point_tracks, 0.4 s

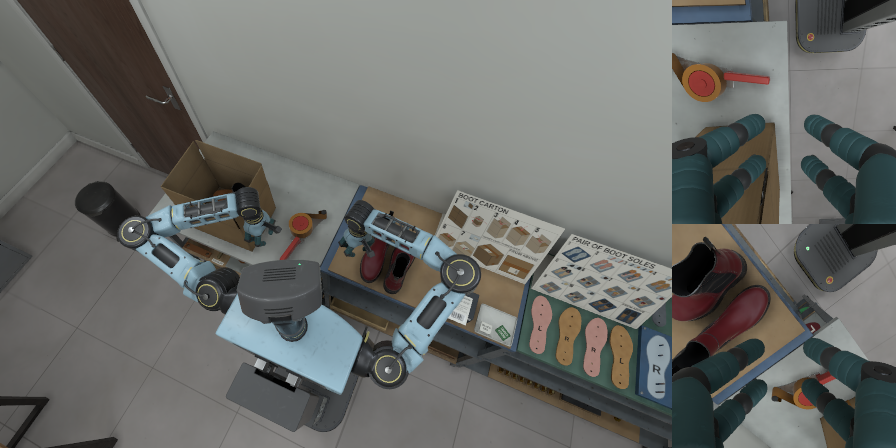R 68 76 1181, 0 45 89, -89 42 -20, 28, tips 18 -22 131, 19 22 131, -19 22 131, -19 -22 131. L -251 38 1201, 0 45 89, -44 80 -40, 29, tips 18 23 131, 19 -22 131, -19 -23 131, -19 22 131. Base. Camera 1482, 0 -45 -89
0: (357.2, 230.3, 1.074)
1: (361.6, 242.6, 1.186)
2: (349.0, 248.8, 1.176)
3: (0.018, -0.022, 0.131)
4: (0.019, 0.022, 0.131)
5: (-0.019, 0.022, 0.131)
6: (-0.019, -0.022, 0.131)
10: (254.1, 217.8, 1.094)
11: (257.6, 240.0, 1.191)
12: (265.1, 228.3, 1.211)
13: (0.018, 0.023, 0.131)
14: (0.019, -0.022, 0.131)
15: (-0.019, -0.023, 0.131)
16: (-0.019, 0.022, 0.131)
base: (0.000, 0.000, 0.000)

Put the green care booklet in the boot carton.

0: (355.3, 229.7, 1.074)
1: (360.2, 242.1, 1.186)
2: (347.4, 248.3, 1.177)
5: (-0.019, 0.023, 0.131)
10: (252.5, 217.4, 1.096)
11: (256.2, 239.6, 1.193)
12: (263.7, 228.0, 1.213)
13: (0.018, 0.022, 0.131)
16: (-0.019, 0.023, 0.131)
base: (0.001, -0.018, 0.000)
